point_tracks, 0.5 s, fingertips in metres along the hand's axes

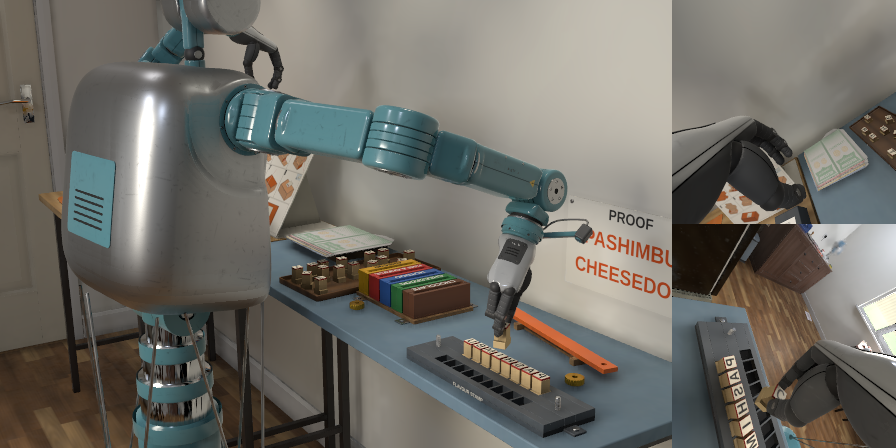R 257 158 1330, -9 92 39, -53 29 -80, 5, tips 15 31 124, 16 58 125, 7 45 63. L -168 -324 1982, 3 97 24, -77 17 -61, 39, tips 15 -19 124, 24 -74 125, 6 -74 125. Base. Camera 589, -3 -97 -24
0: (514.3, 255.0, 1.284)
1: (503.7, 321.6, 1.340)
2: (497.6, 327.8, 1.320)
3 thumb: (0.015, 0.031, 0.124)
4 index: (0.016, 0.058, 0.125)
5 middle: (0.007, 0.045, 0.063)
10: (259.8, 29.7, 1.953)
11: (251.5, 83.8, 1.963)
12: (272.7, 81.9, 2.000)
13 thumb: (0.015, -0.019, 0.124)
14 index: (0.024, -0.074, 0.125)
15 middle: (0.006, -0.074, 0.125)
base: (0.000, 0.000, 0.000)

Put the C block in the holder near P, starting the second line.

0: (529.1, 283.3, 1.201)
1: (526.9, 353.2, 1.257)
2: (516.5, 357.2, 1.248)
3 thumb: (0.017, 0.047, 0.118)
4 index: (0.019, 0.042, 0.118)
5 middle: (0.007, 0.044, 0.064)
10: (259.8, 29.7, 1.953)
11: (251.5, 83.8, 1.963)
12: (272.7, 82.0, 2.000)
14 index: (0.024, -0.073, 0.126)
